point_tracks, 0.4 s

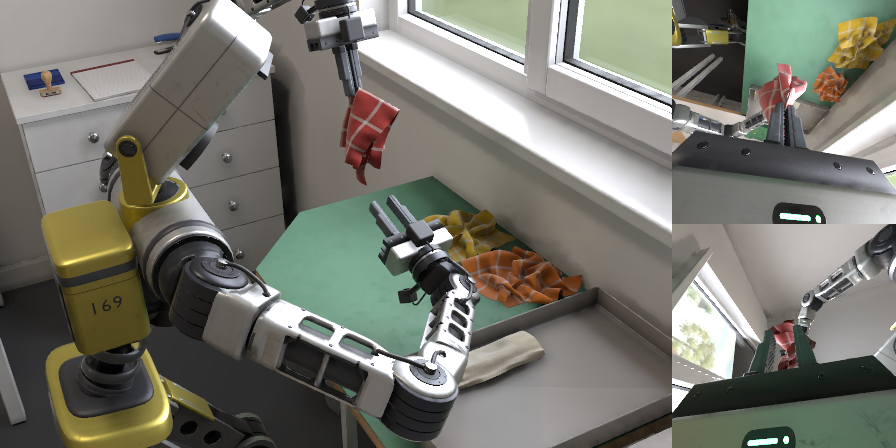R 82 -29 1352, -51 -70 50, -85 30 -43, 25. L 28 -228 1331, 20 94 27, 85 -30 43, 3. Base. Camera 875, -5 -86 -50
0: (422.8, 256.6, 1.292)
1: (394.2, 201.8, 1.362)
2: (372.3, 209.7, 1.342)
10: (337.6, 14.7, 1.299)
11: (357.7, 85.5, 1.336)
12: (346.0, 88.7, 1.326)
base: (0.000, 0.000, 0.000)

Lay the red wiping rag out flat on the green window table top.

0: (421.2, 256.7, 1.297)
1: (393.6, 200.0, 1.363)
2: (371.7, 207.8, 1.343)
10: (338.0, 11.1, 1.295)
11: (357.5, 82.5, 1.331)
12: (347.4, 85.2, 1.323)
